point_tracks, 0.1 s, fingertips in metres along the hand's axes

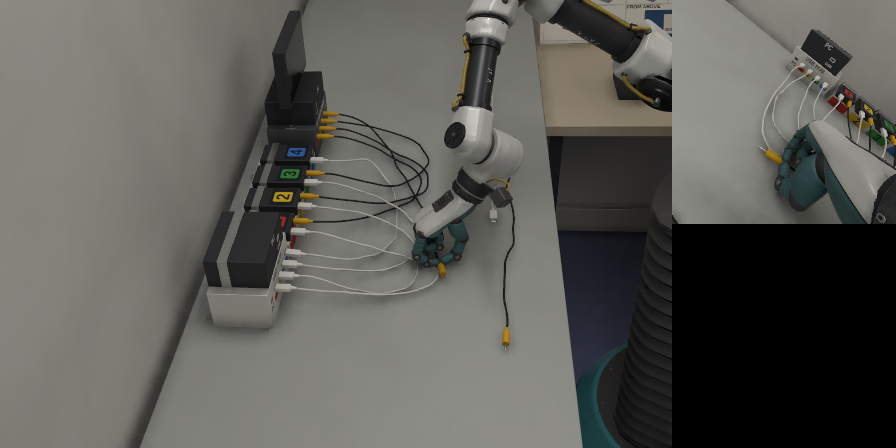R 180 74 1456, 10 86 50, -99 14 -4, 0, tips 18 39 106, 19 54 107, 6 43 65, -10 41 57, -21 40 52. Base. Camera 1815, -8 -78 -62
0: (435.9, 205.2, 1.396)
1: (444.2, 264.5, 1.456)
2: (432.8, 266.1, 1.455)
3 thumb: (0.018, 0.039, 0.106)
4 index: (0.019, 0.054, 0.107)
5 middle: (0.006, 0.043, 0.065)
6 ring: (-0.010, 0.041, 0.057)
7 little: (-0.021, 0.040, 0.052)
base: (0.000, 0.000, 0.000)

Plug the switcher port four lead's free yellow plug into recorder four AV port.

0: (435.4, 206.0, 1.398)
1: (444.0, 265.0, 1.458)
2: (432.4, 266.7, 1.457)
3 thumb: (0.019, 0.052, 0.098)
4 index: (0.021, 0.042, 0.100)
5 middle: (0.006, 0.044, 0.063)
6 ring: (-0.011, 0.042, 0.056)
7 little: (-0.021, 0.041, 0.051)
